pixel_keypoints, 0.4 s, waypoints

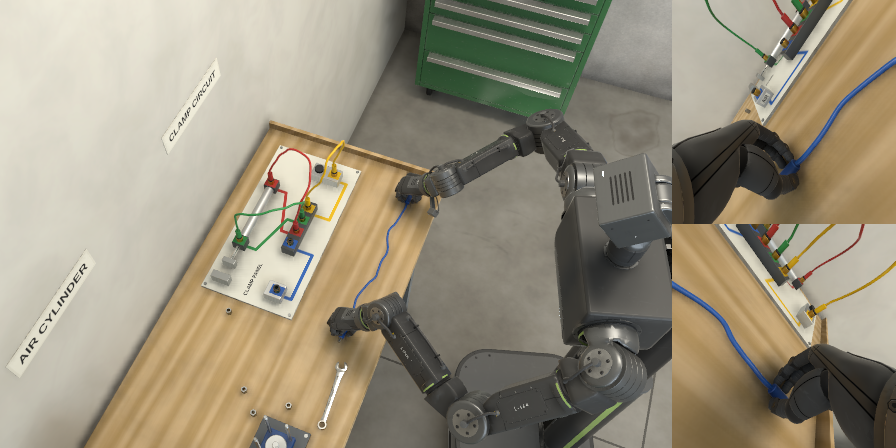R 203 -69 1898, 8 35 93, -92 -34 20, 13, tips 13 26 104, 20 53 105, 5 51 105, -8 34 55, -18 33 50. L 19 268 1695, -9 65 75, 90 38 -22, 14, tips 12 -26 104, 20 -53 105, 5 -53 105, -8 -34 56, -18 -32 50. Base. Camera 1600, -1 -52 -85

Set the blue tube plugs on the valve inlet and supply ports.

R572436500574464501567460500t500501500i500496499m500496499r500500500l500500500 L510618500512661500502655499t500501500i500507500m500502500l500500500 B500500500
